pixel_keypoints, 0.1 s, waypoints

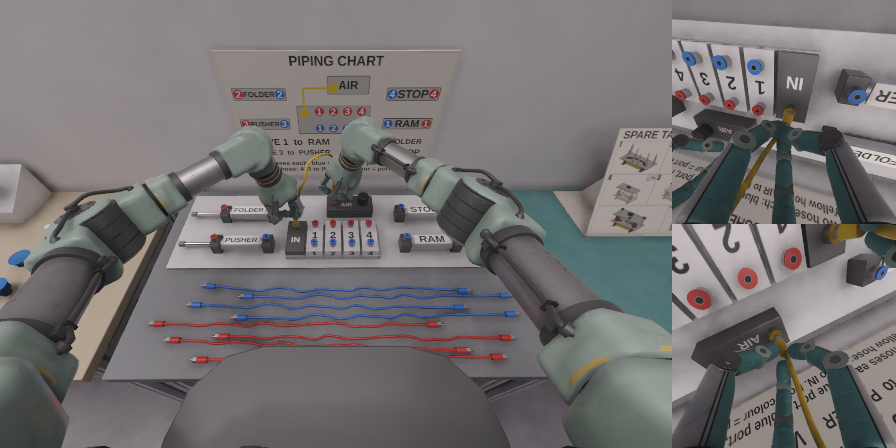R -5 -95 808, -26 36 90, -60 -79 15, 13, tips 0 -15 146, 13 7 146, -12 7 146. L -113 -29 750, 22 49 84, -79 60 -15, 0, tips 0 2 142, 7 -2 148, -6 -3 147. Base. Head 0 50. Camera 671, 0 -64 -77

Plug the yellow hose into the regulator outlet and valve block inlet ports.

R509415500502458498493440500t500499500i502502500m496503500 L439442500447493497466473505t500482487i463519465m535520465 B500500500
